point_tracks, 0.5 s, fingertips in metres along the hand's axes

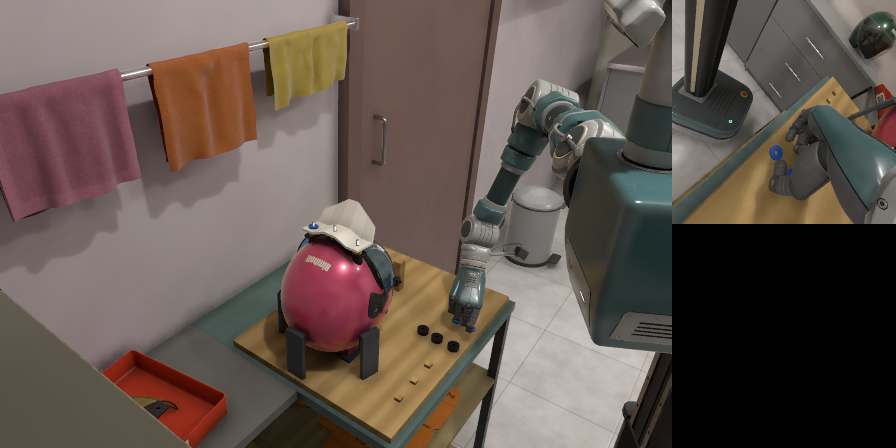R 319 240 1290, -1 87 49, -32 47 -83, 17, tips 17 25 106, 17 69 107, 6 44 74, -10 40 66, -22 39 60. Base. Camera 1639, 0 -87 -50
0: (475.8, 282.6, 1.231)
1: (469.8, 319.0, 1.305)
2: (468.0, 328.5, 1.275)
3 thumb: (0.017, 0.025, 0.106)
4 index: (0.017, 0.069, 0.107)
5 middle: (0.006, 0.044, 0.074)
6 ring: (-0.010, 0.040, 0.066)
7 little: (-0.022, 0.039, 0.060)
base: (0.000, 0.000, 0.000)

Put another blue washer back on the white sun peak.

0: (475.4, 289.0, 1.239)
1: (469.5, 324.8, 1.313)
2: (467.7, 334.3, 1.283)
3 thumb: (0.017, 0.024, 0.107)
7 little: (-0.021, 0.039, 0.060)
